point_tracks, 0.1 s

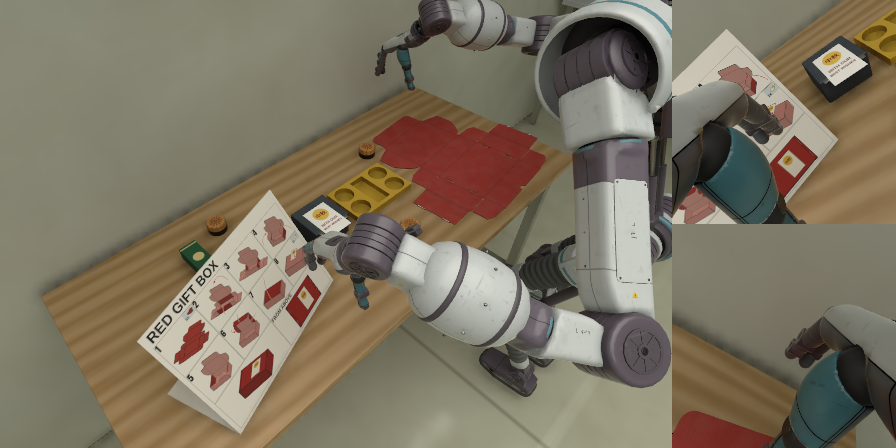R 194 -483 1425, 4 69 72, -65 -53 54, 119, tips 21 -14 152, 30 130 154, 6 130 155. L 8 117 902, 4 69 72, 65 53 -54, 119, tips 21 13 152, 30 -130 154, 6 -130 154. Base. Camera 1697, -4 -69 -72
0: (396.1, 40.3, 1.338)
1: (409.5, 84.0, 1.387)
2: (379.0, 69.5, 1.462)
3: (0.021, -0.014, 0.152)
4: (0.030, 0.130, 0.154)
5: (0.006, 0.130, 0.155)
10: (336.6, 240.9, 0.816)
11: (361.5, 299.7, 0.865)
12: (317.8, 259.8, 0.940)
13: (0.021, 0.013, 0.152)
14: (0.030, -0.130, 0.154)
15: (0.006, -0.130, 0.154)
base: (0.000, 0.000, 0.000)

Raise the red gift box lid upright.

0: (397.4, 39.8, 1.334)
1: (410.7, 83.7, 1.383)
2: (379.9, 69.0, 1.458)
10: (338.4, 241.6, 0.813)
11: (363.0, 300.6, 0.862)
12: (319.1, 260.3, 0.937)
base: (-0.029, -0.004, 0.006)
